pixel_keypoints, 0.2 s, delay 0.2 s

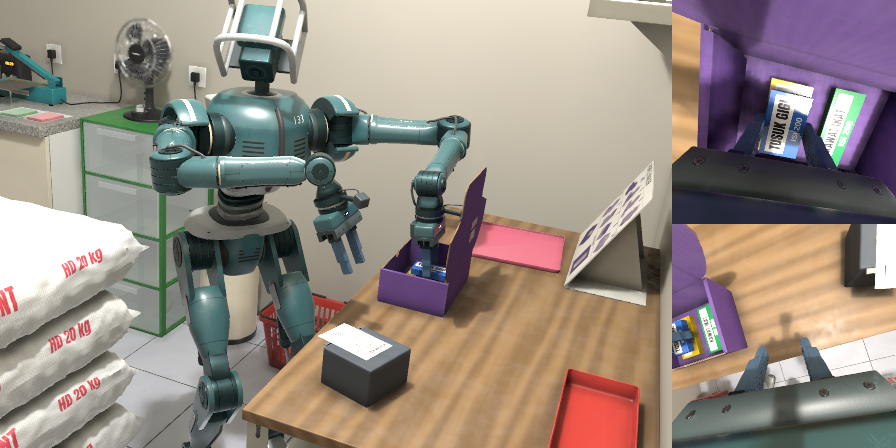R 35 81 1521, 32 92 23, -47 36 -80, 45. L 228 106 1766, 4 95 30, -39 29 -88, 50. Base. Camera 1569, 8 -94 -34

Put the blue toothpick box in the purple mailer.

R492476501518547500502565500 L592495501589572503595559498 B500500500
